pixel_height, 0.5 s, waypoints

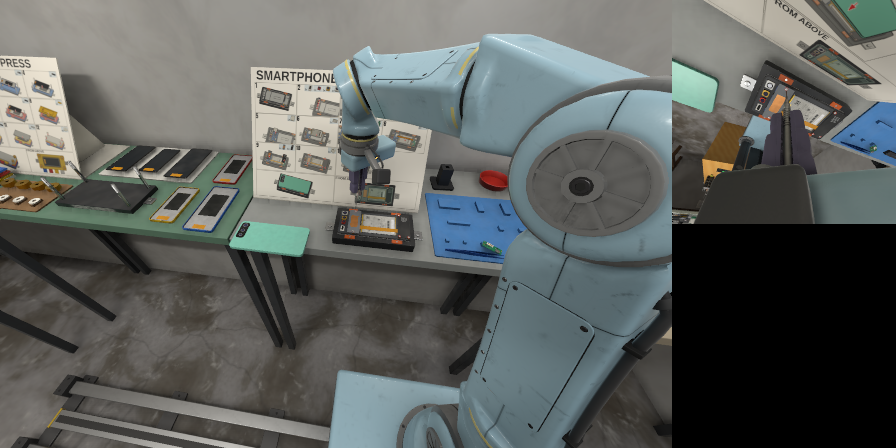R 42 323 424, 0 100 1, 84 -1 54, 7. Base. Head 8 46. Camera 427, 0 72 70, 100 0 0

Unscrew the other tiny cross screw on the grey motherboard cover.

R355184103500616500493 B500500500
